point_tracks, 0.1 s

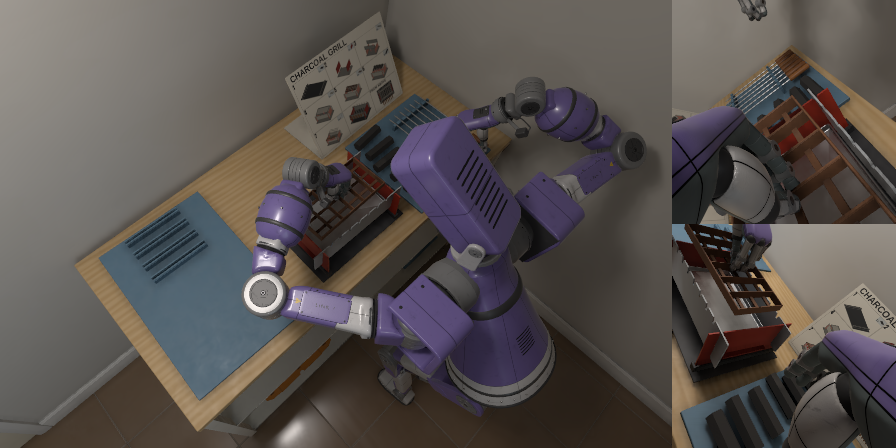R 349 -217 1209, -1 46 89, -98 -20 9, 96, tips 16 -12 123, 21 106 124, 4 106 126, -12 107 122. L 6 -80 1212, -2 46 89, -75 59 -31, 0, tips 16 -41 124, 23 -54 125, 7 -53 125, -10 -43 55. Base. Camera 1222, 1 -46 -89
0: (474.7, 114.4, 1.103)
1: (483.0, 148.0, 1.204)
2: (440.8, 140.2, 1.214)
3: (0.016, -0.012, 0.123)
4: (0.021, 0.106, 0.124)
5: (0.004, 0.106, 0.126)
6: (-0.012, 0.107, 0.122)
10: (338.0, 169.4, 1.105)
11: (334.4, 196.0, 1.208)
12: (339.8, 191.9, 1.215)
13: (0.016, -0.041, 0.124)
14: (0.023, -0.054, 0.125)
15: (0.007, -0.053, 0.125)
16: (-0.010, -0.043, 0.055)
base: (0.000, 0.000, 0.000)

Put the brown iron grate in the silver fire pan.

0: (474.8, 114.6, 1.101)
1: (483.0, 148.1, 1.203)
2: (440.9, 140.3, 1.213)
3: (0.016, -0.013, 0.123)
4: (0.021, 0.106, 0.125)
6: (-0.012, 0.106, 0.122)
10: (338.1, 169.4, 1.102)
11: (334.4, 196.0, 1.206)
12: (339.9, 191.8, 1.212)
13: (0.018, -0.063, 0.114)
14: (0.021, -0.044, 0.121)
15: (0.005, -0.042, 0.119)
16: (-0.010, -0.042, 0.056)
base: (0.003, -0.014, 0.012)
